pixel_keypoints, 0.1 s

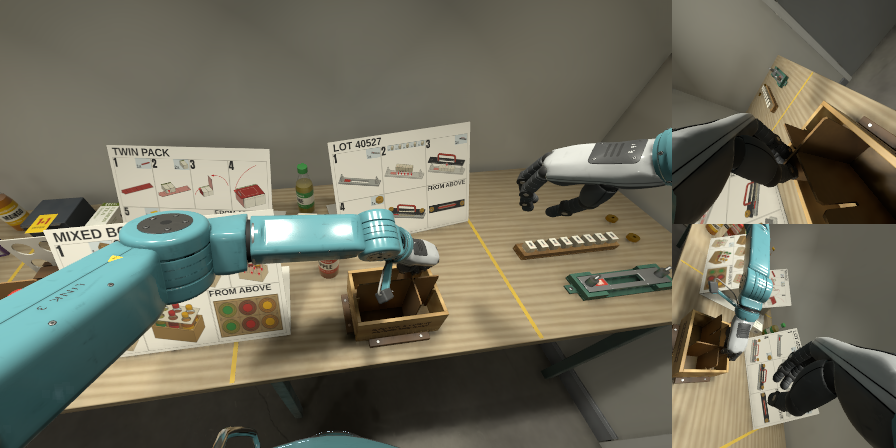R 305 -28 406, 16 41 90, -79 -49 37, 14, tips 15 32 125, 24 61 125, 7 61 126. L 161 100 611, -3 44 90, -98 17 -12, 2, tips 14 -37 125, 23 -53 126, 6 -55 124. Base. Head 0 48. Camera 650, 0 -67 -74

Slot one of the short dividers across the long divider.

R761392500719480498690461502t500500500i500500500m500500500 L590533487565564489579560490t500504500i500493500m500495500 B500500500 E500500
